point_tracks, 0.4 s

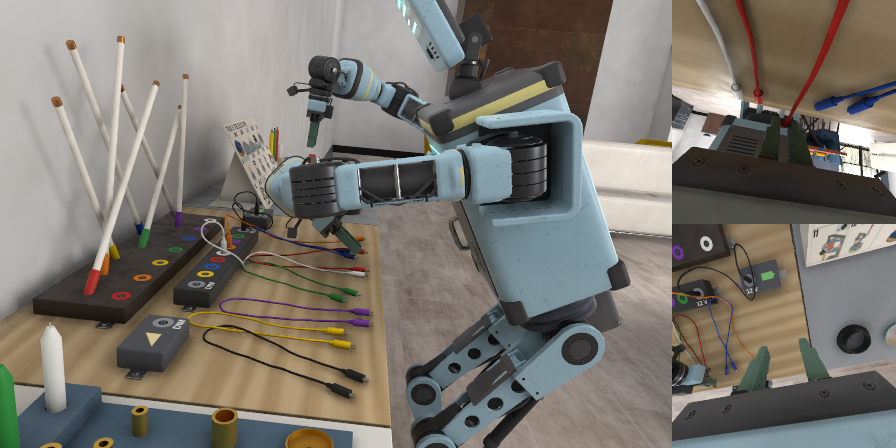R -71 -239 1446, -19 95 27, 6 -26 96, 42. L 47 56 1192, 70 70 14, 6 -26 96, 12. Base. Camera 421, 9 -96 -27
0: (318.0, 99.7, 1.413)
1: (309.7, 142.4, 1.416)
2: (311.9, 140.2, 1.475)
10: (319.5, 210.9, 1.174)
11: (354.7, 244.1, 1.207)
12: (354.3, 248.1, 1.177)
base: (0.000, 0.000, 0.000)

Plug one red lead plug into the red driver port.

0: (318.1, 99.8, 1.413)
1: (309.7, 142.4, 1.416)
2: (311.9, 140.2, 1.475)
10: (320.8, 174.3, 1.131)
11: (345.2, 218.5, 1.166)
12: (344.8, 220.7, 1.146)
